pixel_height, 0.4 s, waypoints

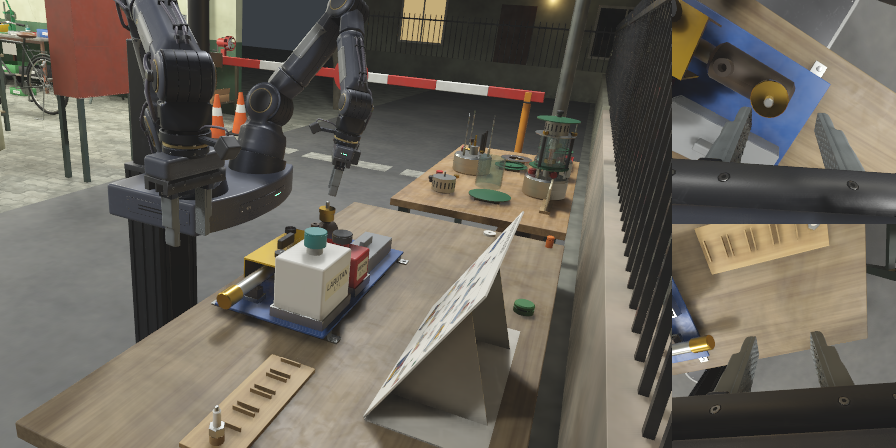R -197 307 756, 0 100 1, -54 1 -84, 48. L 22 413 1394, -19 98 0, -2 0 100, 58. Base. Camera 592, 3 35 94, 100 -7 0

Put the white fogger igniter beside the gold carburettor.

R203314186499492500500 L353160231502412495500 B500500500
